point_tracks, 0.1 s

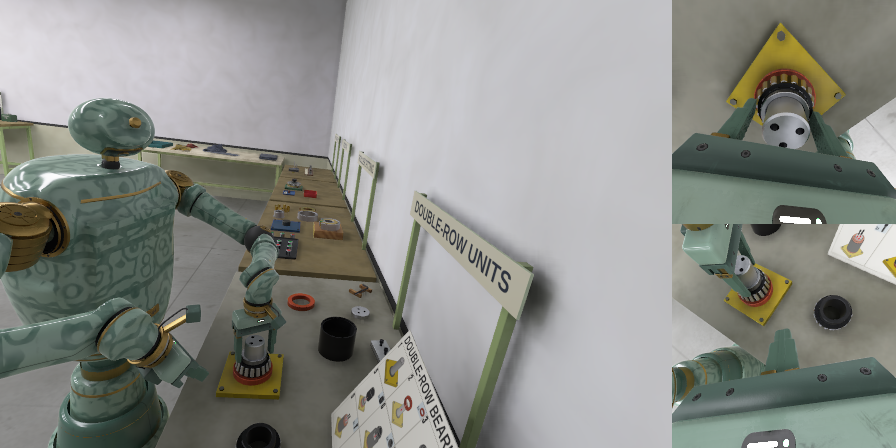R -267 294 675, 34 64 69, 73 28 -62, 0. L -207 326 875, -12 95 29, -83 6 -55, 75. Base. Camera 667, 13 -95 -29
0: (156.6, 349.0, 0.592)
1: (196.7, 369.5, 0.681)
2: (201.6, 375.2, 0.669)
10: (256.6, 309.7, 0.840)
11: (235.5, 356.0, 0.849)
12: (271.3, 346.2, 0.901)
base: (0.000, 0.000, 0.000)

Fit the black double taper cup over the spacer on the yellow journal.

0: (156.5, 349.0, 0.592)
1: (196.6, 369.5, 0.681)
2: (201.6, 375.3, 0.669)
10: (255.9, 302.1, 0.838)
11: (234.7, 348.5, 0.847)
12: (270.7, 339.2, 0.899)
